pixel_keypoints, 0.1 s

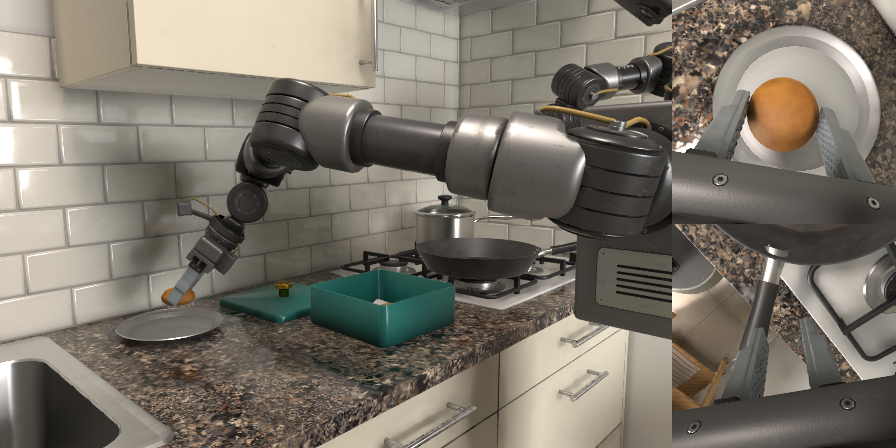R 507 -25 1225, 2 99 13, -31 -12 94, 28. L -280 124 972, -60 79 7, -1 -9 100, 57. Camera 324, -2 -99 -13

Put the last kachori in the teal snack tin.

R722403500728484500713481500 L398517490370590498354602504
